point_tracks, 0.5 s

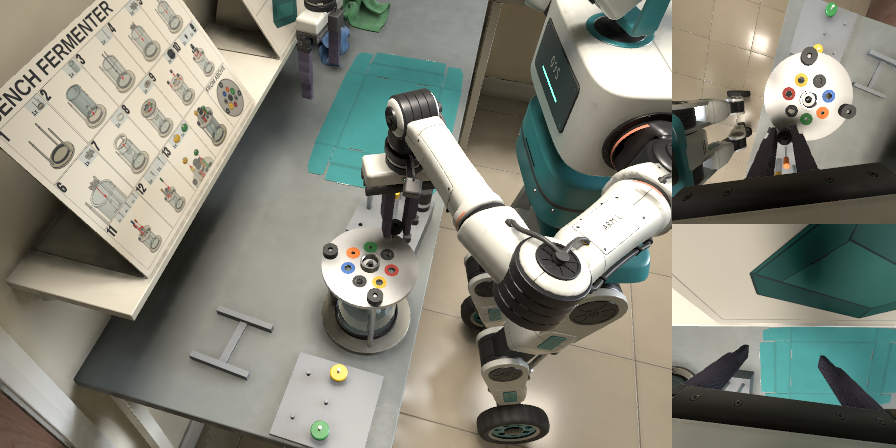R -33 -330 1226, -1 64 77, 41 -70 58, 128. L 107 6 982, -1 63 78, -99 11 -9, 24. Base. Camera 973, 0 -63 -77
0: (319.4, 24.7, 1.133)
1: (305.7, 93.0, 1.183)
2: (333.9, 56.4, 1.269)
10: (401.8, 180.0, 0.888)
11: (382.9, 227.9, 0.980)
12: (407.3, 225.2, 0.984)
base: (0.000, 0.000, 0.000)

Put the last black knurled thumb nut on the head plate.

0: (319.1, 24.9, 1.133)
1: (305.4, 93.2, 1.183)
2: (333.7, 56.6, 1.269)
10: (399.7, 183.7, 0.888)
11: (384.6, 231.2, 0.980)
12: (402.3, 229.2, 0.983)
